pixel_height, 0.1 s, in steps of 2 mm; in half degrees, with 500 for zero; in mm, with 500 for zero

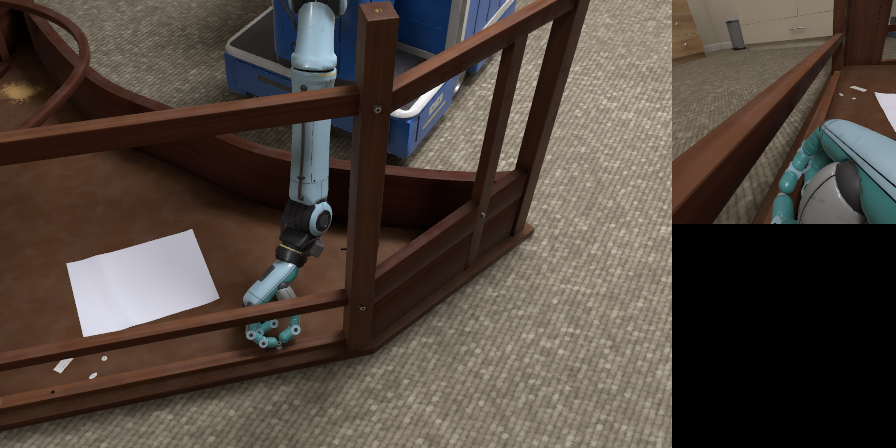R -85 1238 856, 24 76 -60, -93 1 -37, 0, tips 20 43 128, 22 65 130, 8 52 77, -12 48 70, -25 48 63. Camera 1287, 2 72 69, 100 -2 0

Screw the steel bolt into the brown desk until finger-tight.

R277345024501536501500t502514493i502488492m500500498r500501498l500501498
